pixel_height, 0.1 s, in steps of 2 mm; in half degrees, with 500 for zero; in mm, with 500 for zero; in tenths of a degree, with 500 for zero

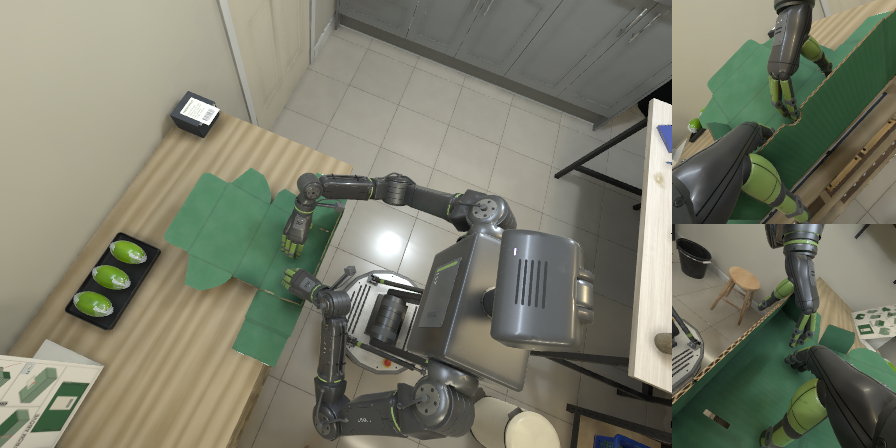R -28 1019 282, -3 100 -2, -31 -3 -95, 96, tips 14 -11 122, 21 106 124, 2 106 125, -13 107 122, -28 105 102. L -11 1022 140, -4 100 3, 80 5 -60, 96, tips 15 12 123, 21 -104 125, 4 -107 124, -13 -107 121, -28 -104 102. Base. Camera 1885, 8 94 32, 100 -9 0

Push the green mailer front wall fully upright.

R300237442502504497497t501502500i500500500m501487502r500500500l500500500 L305283424497500496500t500500500i500498499m500500502r500500500l501499499 B500500500
